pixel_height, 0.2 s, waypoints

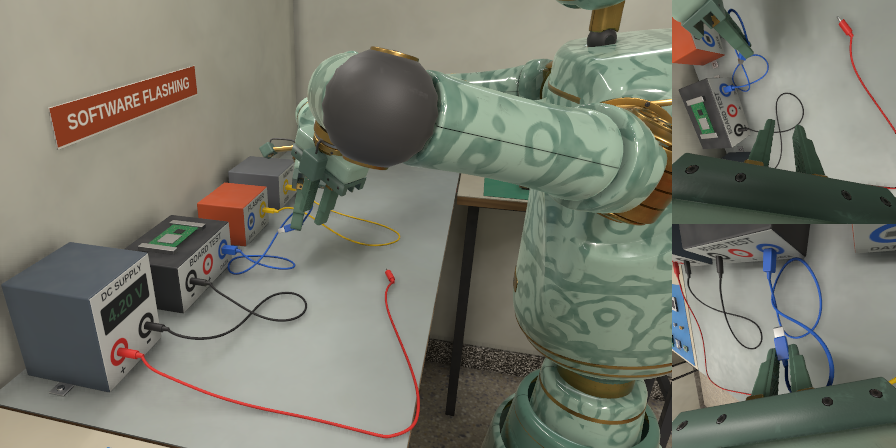R -74 424 929, -18 85 -50, -9 49 86, 14. L -33 326 766, -26 94 24, 67 35 -65, 25. Base. Camera 511, 0 42 91, 100 0 0

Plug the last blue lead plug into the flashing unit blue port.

R292220080515511505486 L313209184 B500500500
